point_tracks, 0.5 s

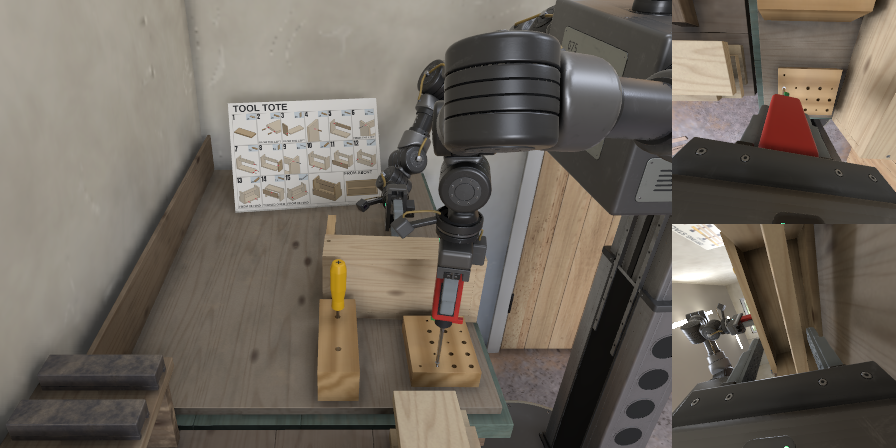R 142 16 1214, -5 58 -81, 0 81 58, 62. L 180 118 852, -1 86 51, 20 -49 85, 42. Base. Camera 741, 1 -86 -51
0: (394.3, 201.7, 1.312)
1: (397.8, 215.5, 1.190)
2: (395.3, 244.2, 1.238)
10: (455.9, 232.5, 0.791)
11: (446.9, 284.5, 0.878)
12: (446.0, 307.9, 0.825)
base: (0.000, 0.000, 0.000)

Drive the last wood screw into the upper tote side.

0: (394.2, 201.6, 1.312)
1: (397.6, 215.5, 1.190)
2: (395.1, 244.1, 1.238)
10: (456.6, 226.2, 0.785)
11: (447.5, 280.8, 0.868)
12: (446.7, 300.5, 0.824)
